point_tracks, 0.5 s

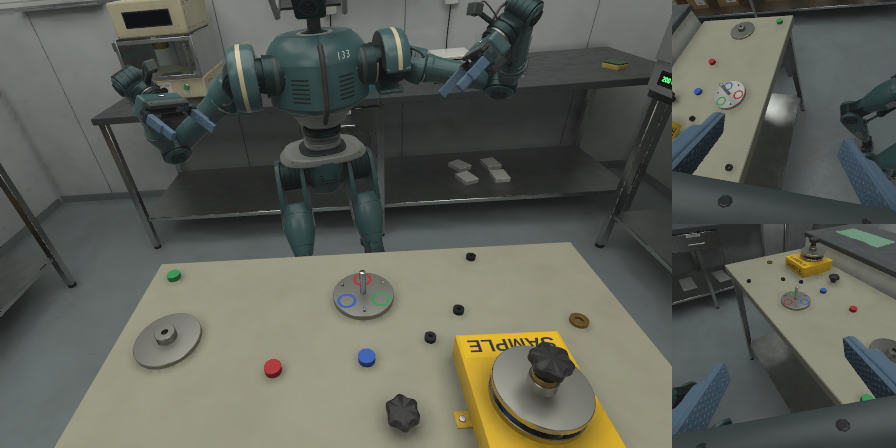R -330 -214 862, 78 60 -18, -45 34 -82, 110. L 259 -300 832, -67 73 15, -3 -23 97, 110. Base. Camera 552, -8 -82 -57
0: (154.2, 101.1, 0.884)
1: (211.2, 125.6, 0.916)
2: (167.4, 133.4, 0.809)
10: (492.0, 43.3, 0.814)
11: (443.2, 90.2, 0.895)
12: (463.1, 82.8, 0.768)
base: (0.000, 0.000, 0.000)

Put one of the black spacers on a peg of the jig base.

0: (154.0, 101.3, 0.884)
1: (211.0, 125.9, 0.916)
2: (167.2, 133.7, 0.809)
10: (491.9, 43.4, 0.813)
11: (443.0, 90.3, 0.894)
12: (463.0, 82.9, 0.768)
base: (0.136, 0.053, -0.093)
